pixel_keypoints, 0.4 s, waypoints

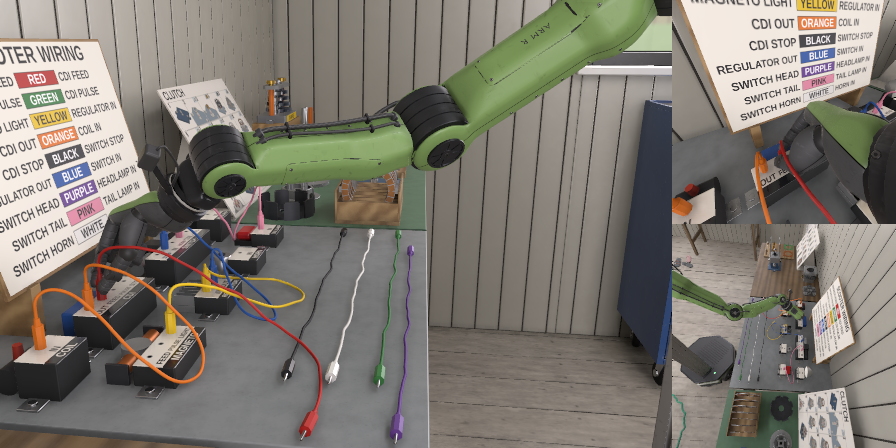R -295 70 793, -44 89 -9, -62 -23 75, 2, tips 14 34 124, 16 58 125, 6 44 68, -10 41 61. Base. Camera 358, 0 -96 -28

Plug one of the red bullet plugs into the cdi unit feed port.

R311453500270583496263574503t501495500i499506500m500500505r500499505 B500500500
